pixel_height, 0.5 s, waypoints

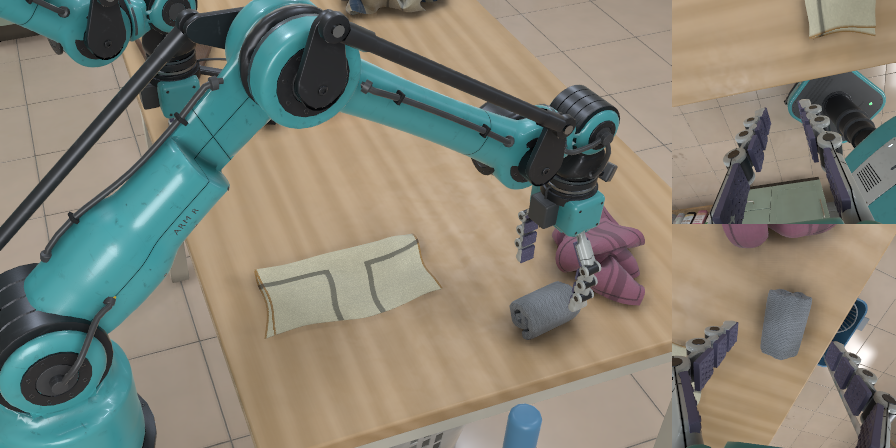R 284 847 878, 0 100 0, 48 0 -87, 97. L -216 756 1011, 0 100 0, 35 0 -94, 34. Camera 937, -1 65 76, 100 1 0

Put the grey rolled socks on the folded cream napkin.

R543308030 L187167180
